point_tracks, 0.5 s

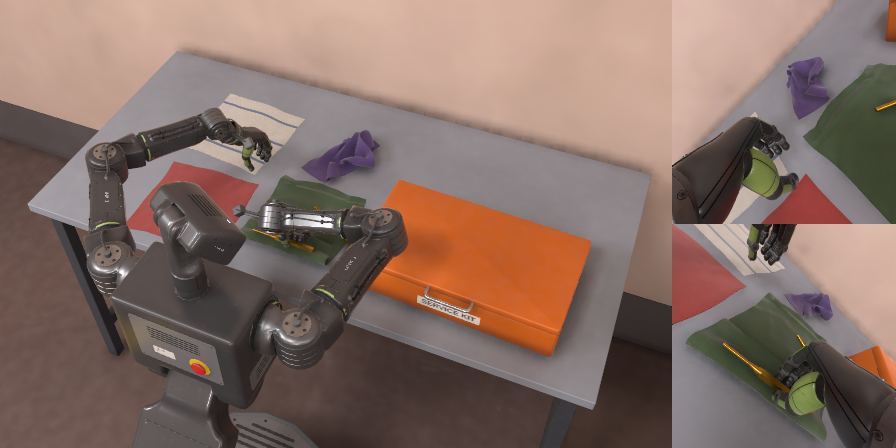R -123 41 2032, 2 67 74, 34 -70 62, 11, tips 16 32 125, 22 58 126, 4 57 125, -12 55 122, -28 54 110. L -217 -173 2153, 6 69 72, -66 57 -49, 36, tips 14 -21 124, 21 -72 126, 4 -73 125, -12 -74 121, -27 -75 110. Base. Camera 1562, -2 -67 -74
0: (285.3, 207.4, 1.943)
1: (286.3, 242.7, 2.023)
2: (290.7, 234.4, 2.042)
3: (0.016, 0.032, 0.125)
4: (0.022, 0.058, 0.126)
5: (0.004, 0.057, 0.125)
6: (-0.012, 0.055, 0.122)
7: (-0.028, 0.054, 0.110)
10: (251.3, 127.5, 2.067)
11: (250.1, 166.4, 2.139)
12: (264.5, 155.8, 2.167)
13: (0.014, -0.021, 0.124)
14: (0.021, -0.072, 0.126)
15: (0.004, -0.073, 0.125)
16: (-0.012, -0.074, 0.121)
17: (-0.027, -0.075, 0.110)
base: (0.000, 0.000, 0.000)

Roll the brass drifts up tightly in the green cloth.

0: (284.9, 207.5, 1.943)
1: (285.4, 243.8, 2.021)
2: (290.9, 233.6, 2.044)
3: (0.016, 0.027, 0.125)
4: (0.022, 0.062, 0.126)
5: (0.003, 0.061, 0.125)
6: (-0.012, 0.059, 0.122)
7: (-0.028, 0.059, 0.110)
10: (251.3, 127.5, 2.067)
11: (250.1, 166.5, 2.139)
12: (264.6, 155.8, 2.167)
13: (0.015, -0.021, 0.124)
16: (-0.012, -0.073, 0.121)
